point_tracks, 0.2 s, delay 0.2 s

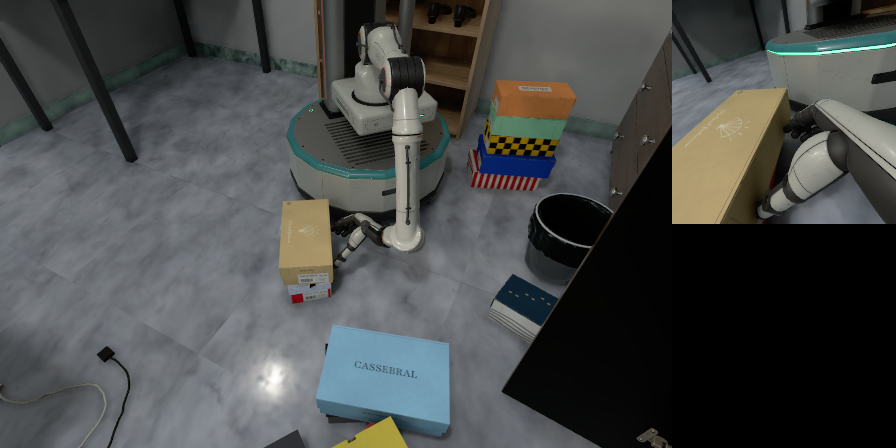R 4 69 1293, -69 53 50, -2 -70 72, 130, tips 21 -9 177, 30 142 178, 6 142 178, -18 143 173, -39 143 148. Base. Camera 1060, -2 -72 -70
0: (362.4, 224.8, 1.234)
1: (336.6, 261.6, 1.240)
2: (335.6, 228.0, 1.347)
3: (0.021, -0.009, 0.177)
4: (0.030, 0.142, 0.178)
5: (0.006, 0.142, 0.178)
6: (-0.018, 0.143, 0.173)
7: (-0.039, 0.143, 0.148)
base: (0.000, 0.000, 0.000)

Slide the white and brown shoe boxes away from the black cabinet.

0: (361.3, 227.2, 1.241)
1: (335.6, 263.7, 1.247)
2: (334.7, 230.2, 1.354)
3: (0.022, -0.009, 0.177)
5: (0.005, 0.142, 0.178)
7: (-0.040, 0.143, 0.148)
